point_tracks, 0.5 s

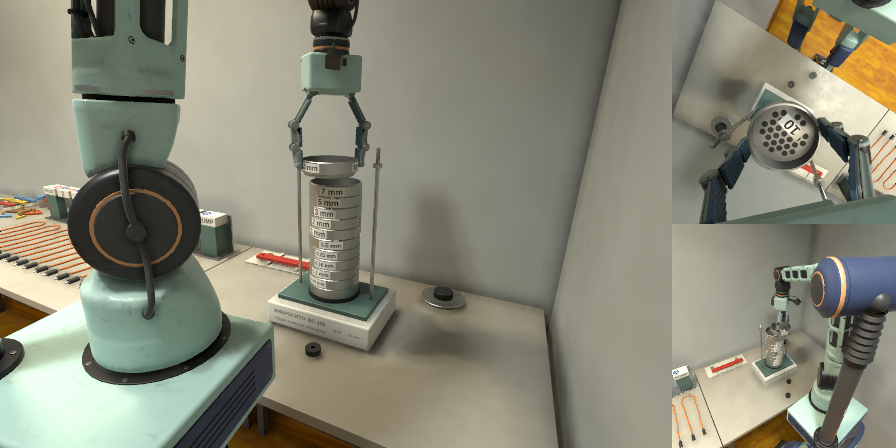R -12 -119 693, -2 95 30, -94 8 -32, 108. Base. Camera 465, 2 -95 -31
0: (329.7, 92.3, 0.656)
1: (360.0, 158.9, 0.713)
2: (295.6, 160.7, 0.673)
base: (0.000, 0.000, 0.000)

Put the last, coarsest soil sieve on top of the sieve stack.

0: (336.6, 102.3, 0.702)
1: (361.4, 164.1, 0.758)
2: (307.6, 166.0, 0.721)
